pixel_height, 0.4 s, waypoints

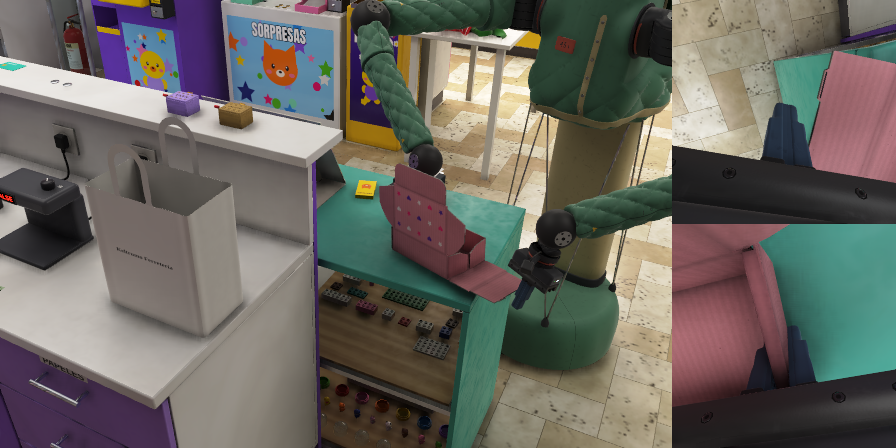R 204 977 1515, -14 97 -22, -61 9 79, 9. L 426 979 1225, -28 96 -4, -58 -13 80, 0. Base. Camera 996, 0 53 85, 100 0 0

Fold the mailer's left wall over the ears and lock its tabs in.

R411234019500500500497 L513299017 B500500500
